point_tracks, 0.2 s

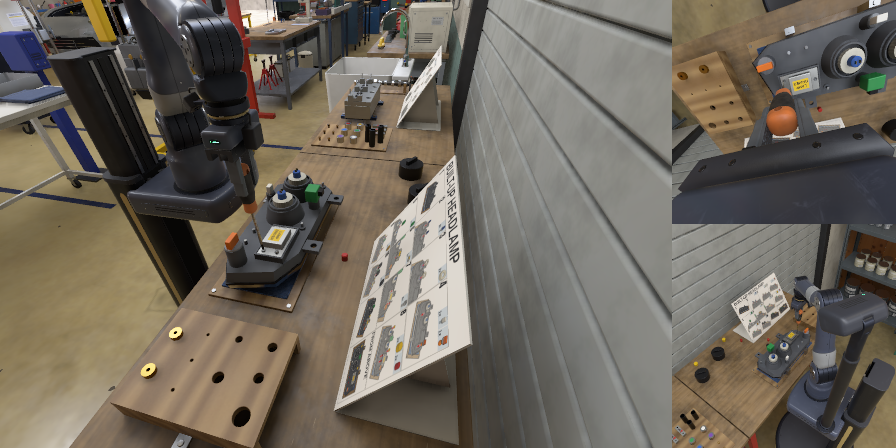R -167 -75 581, 3 78 63, 23 -61 76, 32. Base. Camera 1417, -3 -78 -63
0: (229.6, 118.8, 0.506)
1: (238.8, 190.1, 0.562)
2: (251.1, 175.7, 0.601)
base: (0.000, 0.000, 0.000)

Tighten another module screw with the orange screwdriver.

0: (229.3, 119.2, 0.505)
1: (245.1, 185.9, 0.572)
2: (244.7, 180.5, 0.588)
